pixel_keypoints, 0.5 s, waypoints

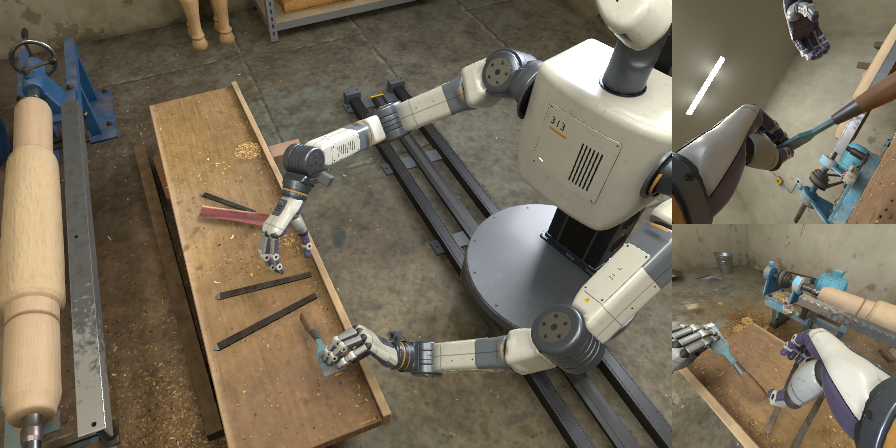R -95 80 1191, 24 90 36, -77 41 -49, 60, tips 15 9 124, 21 84 126, 4 85 126, -13 85 122, -28 87 109. L -15 279 1114, -90 40 -16, 31 87 39, 0, tips 15 -38 124, 18 -52 124, 5 -53 125, -12 -53 122, -29 -50 110. Base. Camera 1159, -4 -65 -76

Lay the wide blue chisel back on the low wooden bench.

R441479500470542499443563501t500500500i500500500m500500500r500500500l500499500 L541678508498730530493723527t503463480i502517492m500510494r500505498l502502499 B500500500
